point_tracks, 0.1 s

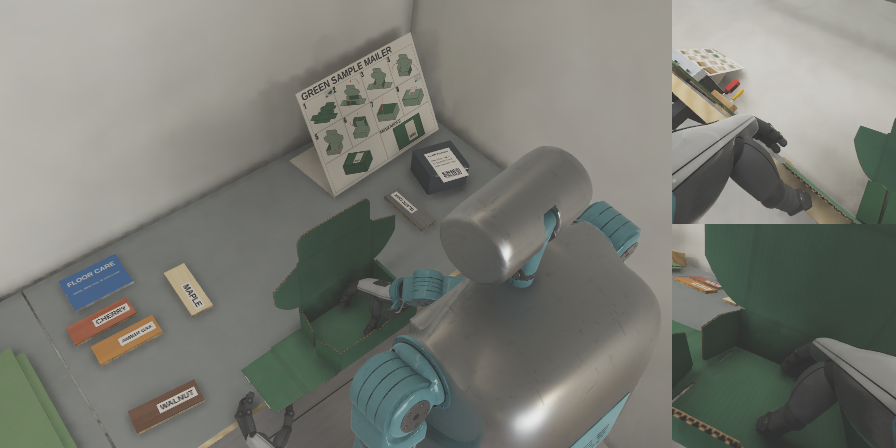R 48 214 1592, -38 74 55, -58 -66 49, 72, tips 15 3 125, 21 90 126, 4 90 126. L -143 382 1465, 6 -82 56, 91 27 30, 72, tips 15 -3 124, 21 -90 125, 4 -90 126. Base. Camera 2181, 1 -66 -75
0: (376.9, 279.0, 1.525)
1: (367.6, 329.5, 1.569)
2: (344.2, 301.0, 1.614)
3: (0.015, 0.003, 0.125)
4: (0.021, 0.090, 0.126)
5: (0.004, 0.090, 0.126)
10: (261.4, 458.9, 1.397)
11: (288.4, 405.9, 1.479)
12: (247.7, 397.5, 1.451)
13: (0.015, -0.003, 0.124)
14: (0.021, -0.090, 0.125)
15: (0.004, -0.090, 0.126)
base: (0.000, 0.000, 0.000)

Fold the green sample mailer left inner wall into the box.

0: (377.0, 283.0, 1.534)
1: (368.3, 333.5, 1.578)
2: (344.5, 304.1, 1.625)
3: (0.012, 0.003, 0.124)
4: (0.021, 0.089, 0.126)
5: (0.002, 0.095, 0.126)
10: (257.6, 450.5, 1.386)
11: (286.5, 397.9, 1.465)
12: (244.5, 389.5, 1.445)
